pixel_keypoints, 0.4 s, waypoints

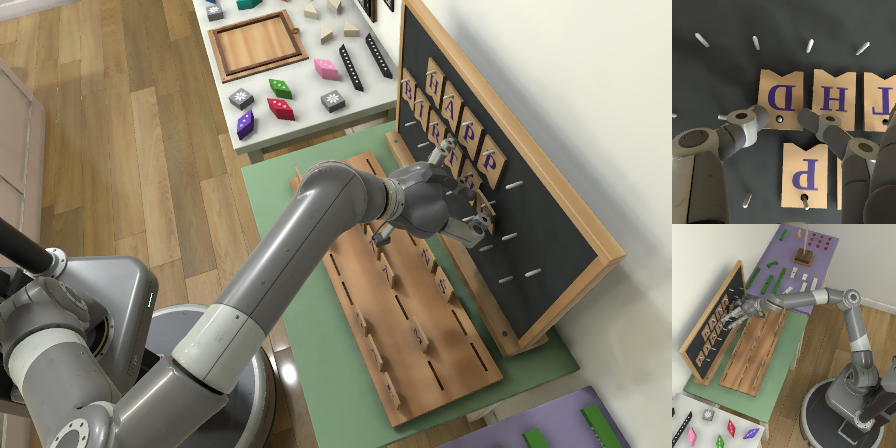R 227 -30 714, 84 3 55, -31 -79 52, 30, tips 0 -29 176, 30 116 164, 0 24 178, -30 117 164. Base. Camera 851, -8 -53 -85

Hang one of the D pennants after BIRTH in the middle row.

R584465501645490498629451504t500498500i500508493m500505500r500508494 B500500500
